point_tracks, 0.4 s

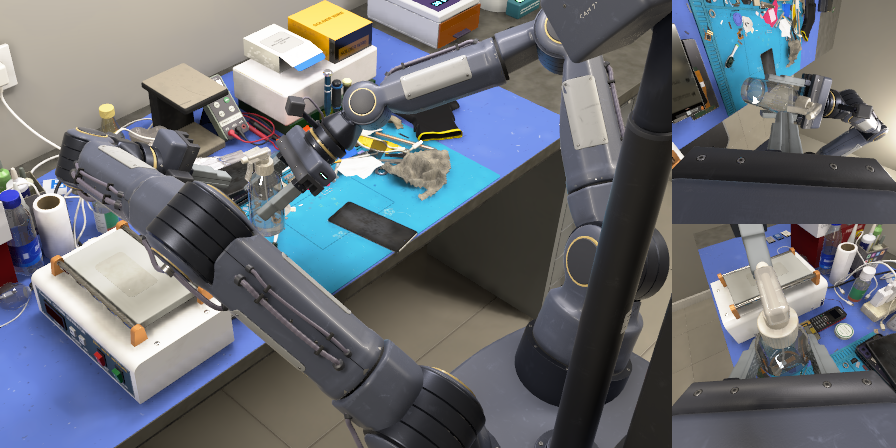R -120 -38 1486, -75 64 15, -36 -60 72, 56. L -173 -67 1414, 73 9 68, 42 -84 -34, 0. Camera 1847, 1 -77 -64
0: (316.1, 148.8, 1.468)
1: (266.2, 212.7, 1.458)
2: (251.5, 184.8, 1.513)
10: (150.7, 168.1, 1.332)
11: (222.1, 172.3, 1.410)
12: (217.0, 183.8, 1.417)

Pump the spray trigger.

0: (316.3, 148.7, 1.468)
1: (265.3, 210.7, 1.462)
2: (252.5, 186.4, 1.509)
10: (174.5, 167.6, 1.354)
11: (243.5, 171.9, 1.433)
12: (238.3, 183.2, 1.439)
